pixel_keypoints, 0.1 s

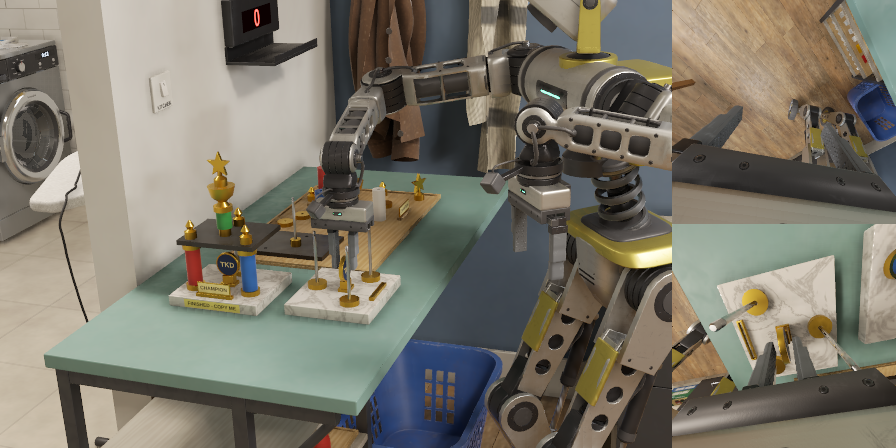R 16 73 1905, 5 94 34, -93 -8 35, 24. L 302 49 1490, 5 94 34, -26 -31 91, 110. Base. Camera 793, -5 -94 -34

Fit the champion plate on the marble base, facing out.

R505438497518528497497526497 L700434500 B500500500
